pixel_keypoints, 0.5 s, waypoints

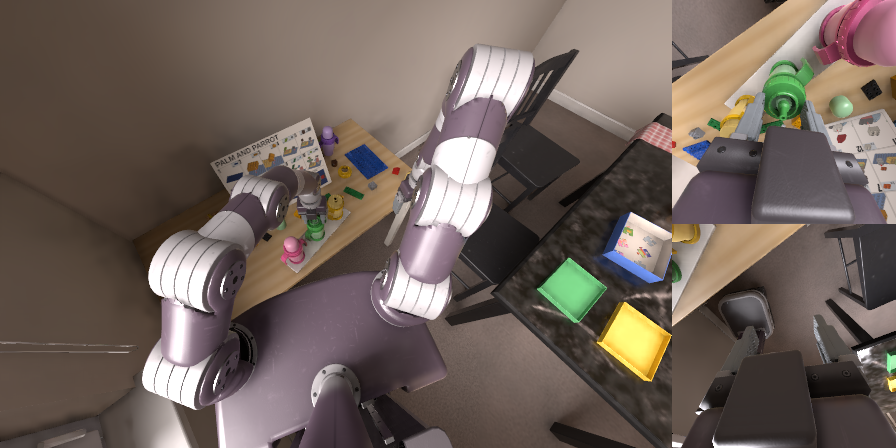R 240 -62 807, 0 46 89, 95 -28 15, 80. L -80 -18 905, 1 46 89, -100 1 0, 53. Base. Camera 935, 0 -46 -89

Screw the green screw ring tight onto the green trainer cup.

R582438500 L476465500472502483483480516 B500500500
